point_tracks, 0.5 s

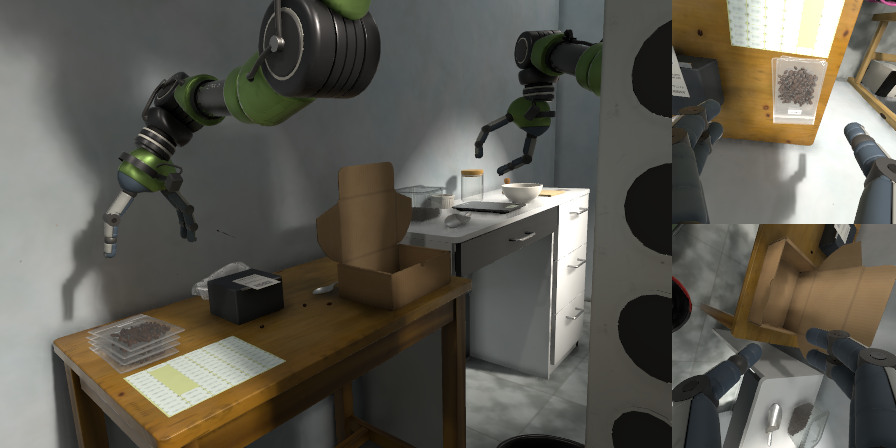R 336 -138 977, -58 76 30, -78 -62 8, 42, tips 0 -30 145, 12 29 146, -12 29 146. L -310 26 763, -7 95 31, -68 18 -71, 118, tips 0 68 145, 12 -67 147, -12 -67 147. Base. Camera 351, -6 -98 -18
0: (530.5, 112.7, 0.941)
1: (502.6, 167.9, 0.974)
2: (479.6, 150.3, 0.979)
3: (0.000, -0.030, 0.145)
4: (0.012, 0.029, 0.146)
5: (-0.012, 0.029, 0.146)
10: (146.5, 168.4, 0.726)
11: (108.2, 247.7, 0.714)
12: (188.1, 230.8, 0.811)
13: (0.000, 0.068, 0.145)
14: (0.012, -0.067, 0.147)
15: (-0.012, -0.067, 0.147)
base: (0.000, 0.000, 0.000)

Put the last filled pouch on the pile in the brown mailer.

0: (529.9, 140.3, 0.951)
1: (502.4, 194.1, 0.984)
2: (479.4, 176.4, 0.989)
4: (0.012, 0.028, 0.146)
5: (-0.012, 0.028, 0.146)
10: (150.9, 203.6, 0.736)
11: (113.1, 282.4, 0.725)
12: (191.6, 261.6, 0.822)
